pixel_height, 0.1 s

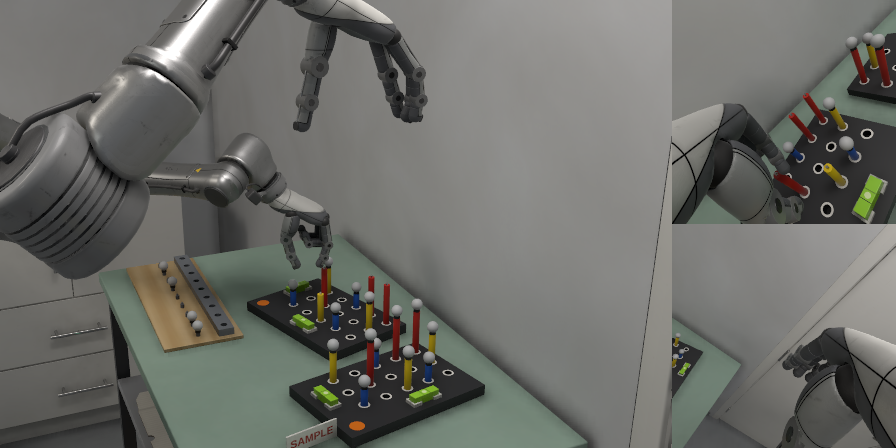R 18 228 940, 0 100 0, 92 0 40, 104, tips 9 -10 133, 25 112 135, 7 113 135, -11 113 131. L -54 664 1550, 1 100 0, -98 1 -18, 15, tips 15 -29 134, 17 -72 135, 7 -48 78, -11 -44 71. Base. Camera 792, 0 36 93, 100 0 0

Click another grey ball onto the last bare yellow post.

R352112564500500500500 L283256124499498501499t500500500i500500500m500500502r500500500 B500500500
